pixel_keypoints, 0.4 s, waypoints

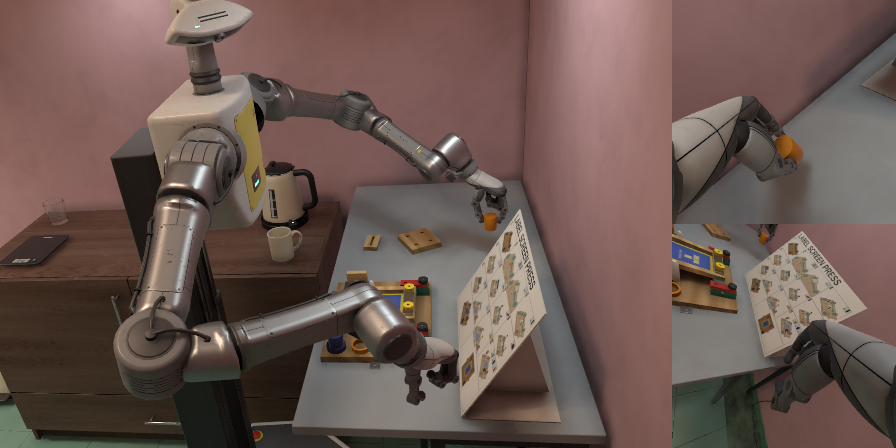R 170 303 1070, 11 89 45, 75 -37 54, 17, tips 16 27 122, 17 75 123, 7 47 80, -11 43 71. L 442 -16 1690, 11 89 45, -96 -2 28, 17, tips 15 -28 134, 17 -74 135, 7 -48 68, -11 -45 61. Base. Camera 922, -11 -89 -45

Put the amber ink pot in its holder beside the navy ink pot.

R590669500t501501500i500500500m500500500r500500500 L629454457626512459634514459t501485497i502514496m500500500r500499499 B500500500
